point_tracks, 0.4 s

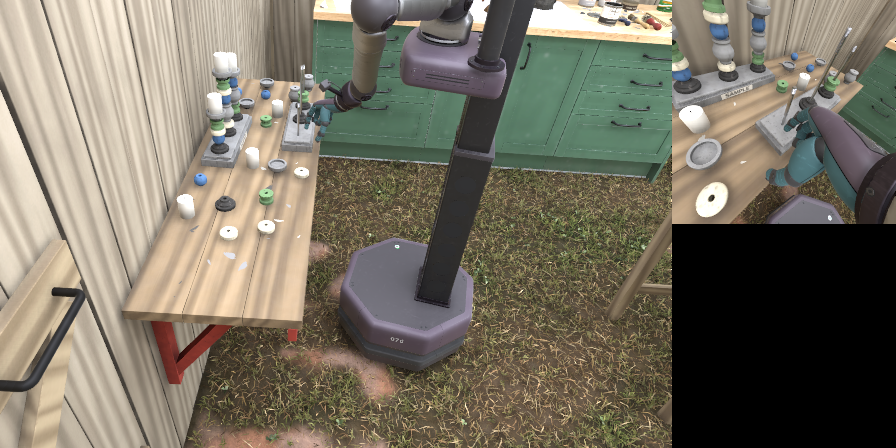R -73 -290 1492, -42 80 43, -45 -59 66, 46, tips 15 5 124, 15 88 125, 6 44 74, -10 40 66, -21 39 60. Base. Camera 1625, 6 -77 -64
0: (327.4, 95.5, 1.440)
1: (316.1, 135.5, 1.470)
2: (307.2, 125.7, 1.514)
3: (0.015, 0.005, 0.124)
4: (0.015, 0.088, 0.125)
5: (0.006, 0.044, 0.074)
6: (-0.010, 0.040, 0.066)
7: (-0.021, 0.039, 0.060)
base: (0.000, 0.000, 0.000)

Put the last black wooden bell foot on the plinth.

0: (303.4, 109.0, 1.377)
1: (295.2, 151.4, 1.403)
2: (283.2, 141.6, 1.442)
